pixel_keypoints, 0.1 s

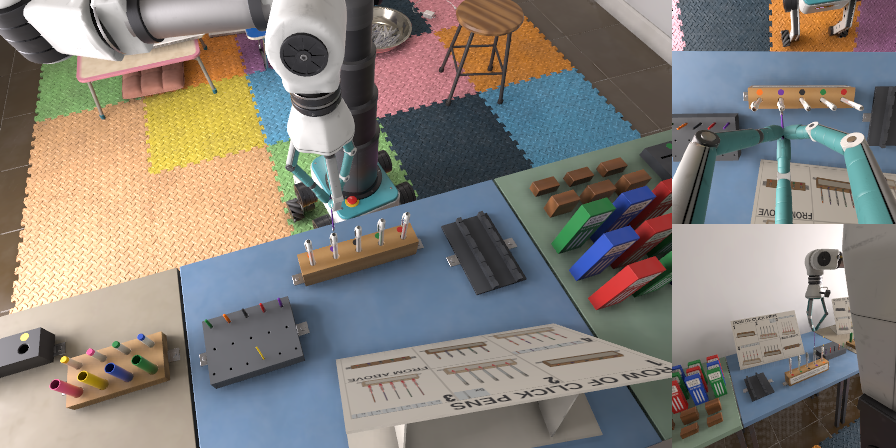R -8 -42 668, 7 52 85, 97 15 -18, 0, tips 0 -7 200, 5 3 200, -6 3 200. Camera 1556, -4 -54 -84

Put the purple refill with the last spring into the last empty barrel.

R487392516t500502499i496498498m503498499
